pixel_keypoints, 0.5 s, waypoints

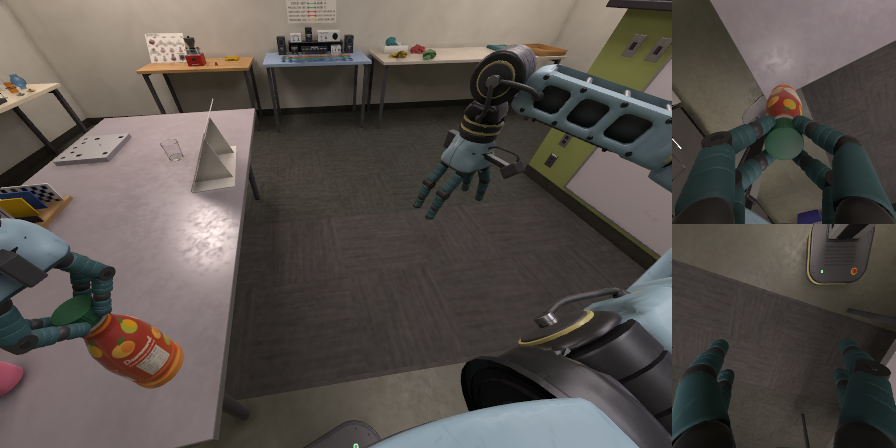R 234 -52 493, 0 71 70, -90 30 -31, 112, tips 19 -66 131, 19 66 131, -19 66 131, -19 -66 131. L -308 107 287, 0 71 70, 28 -67 68, 16, tips 19 16 130, 19 -16 130, -19 -13 129, -19 12 130. Base. Camera 1425, 0 -71 -70

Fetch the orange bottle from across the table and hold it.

R635378501 L140534495250619479233643515t499475487i504537473m505527484r505472484 B483506493
